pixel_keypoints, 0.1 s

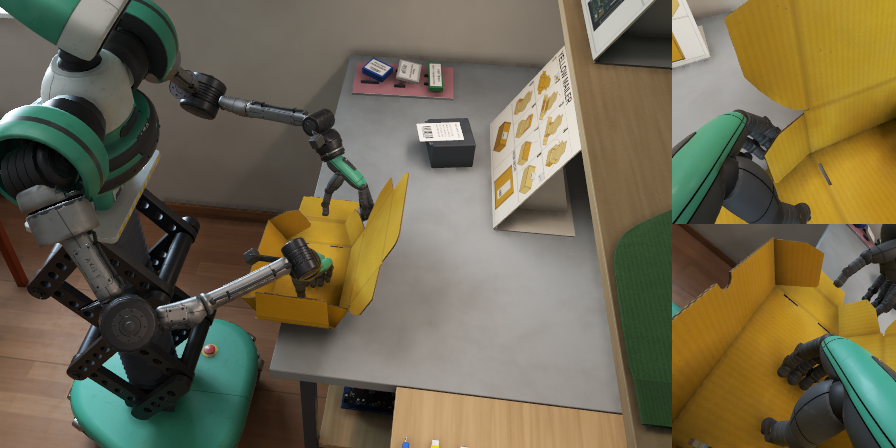R -66 147 1546, 0 77 64, 16 -64 76, 47, tips 15 16 124, 21 78 125, 4 77 125, -12 78 122, -28 80 109. L 17 -21 1664, -22 94 28, -97 -25 8, 66, tips 15 -7 124, 20 -88 125, 4 -88 125, -12 -88 122, -27 -88 110. Base. Camera 2000, -1 -72 -70

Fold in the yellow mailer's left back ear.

R467545505465622504471593502t500500500i501497500m500501500r500500500l500500500 L506422486480491487514502486t500500500i501501500m500500499r500500500l500499499 B500500500
